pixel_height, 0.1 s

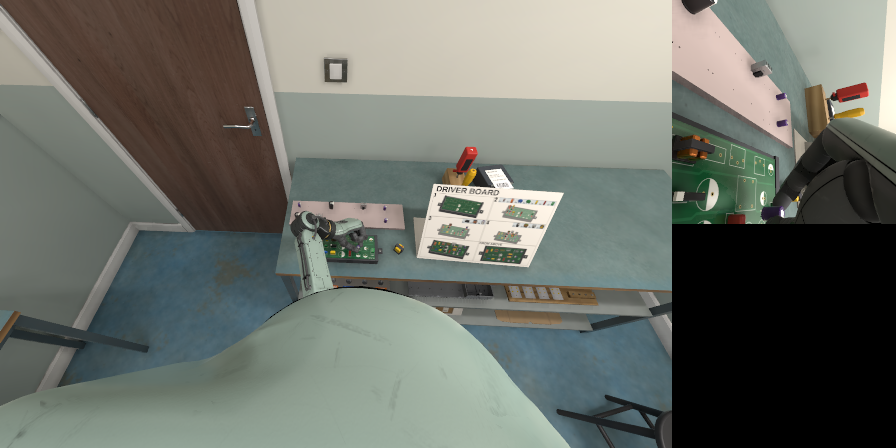R 82 864 456, 47 82 -32, 65 -7 76, 1, tips 19 41 148, 22 68 150, 8 54 76, -13 52 68. Base. Camera 936, 0 84 54, 100 0 0

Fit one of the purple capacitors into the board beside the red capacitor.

R357249068498514500499t501507498i501492498m500500500r500500500 B500500500
